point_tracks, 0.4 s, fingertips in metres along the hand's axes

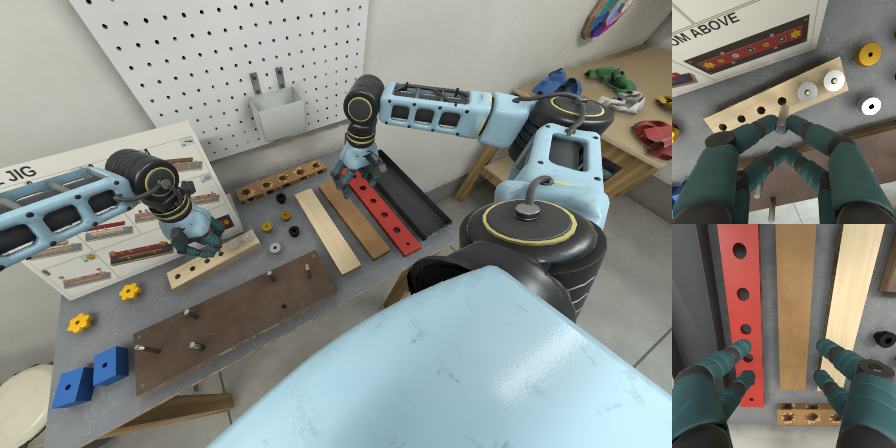R 52 -105 625, 0 57 82, -86 42 -29, 63, tips 19 -40 131, 19 40 131, -19 40 131, -19 -39 131. L -290 51 543, 0 56 83, 98 -15 10, 5, tips 19 9 131, 19 -13 131, -19 -5 130, -19 5 130. Base. Camera 577, 0 -57 -82
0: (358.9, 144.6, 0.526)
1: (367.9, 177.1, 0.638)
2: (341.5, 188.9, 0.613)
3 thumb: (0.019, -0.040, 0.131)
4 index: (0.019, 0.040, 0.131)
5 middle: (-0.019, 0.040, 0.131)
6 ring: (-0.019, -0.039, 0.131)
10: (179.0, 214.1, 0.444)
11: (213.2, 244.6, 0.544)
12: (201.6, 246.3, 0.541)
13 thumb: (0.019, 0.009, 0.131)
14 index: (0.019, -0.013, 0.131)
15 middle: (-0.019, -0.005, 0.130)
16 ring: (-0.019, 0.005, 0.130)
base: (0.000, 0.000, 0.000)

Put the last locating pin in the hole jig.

0: (358.9, 144.6, 0.526)
1: (367.9, 177.1, 0.637)
2: (341.4, 188.9, 0.613)
6 ring: (-0.019, -0.040, 0.131)
10: (203.9, 232.3, 0.399)
11: (234.8, 262.3, 0.499)
12: (225.0, 263.9, 0.497)
13 thumb: (0.019, -0.008, 0.122)
14 index: (0.019, 0.015, 0.116)
15 middle: (-0.019, 0.017, 0.117)
16 ring: (-0.019, -0.016, 0.116)
